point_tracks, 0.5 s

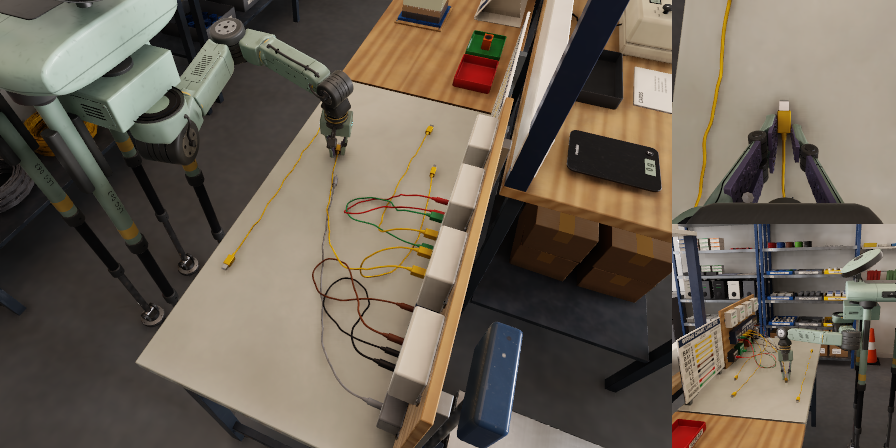R 5 -224 1235, 3 43 90, 98 14 -10, 17. Base. Camera 1664, 0 -61 -79
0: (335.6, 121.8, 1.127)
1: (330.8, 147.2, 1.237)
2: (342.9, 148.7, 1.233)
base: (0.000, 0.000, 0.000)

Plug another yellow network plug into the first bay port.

0: (335.8, 122.3, 1.128)
1: (333.8, 148.1, 1.237)
2: (340.4, 148.8, 1.235)
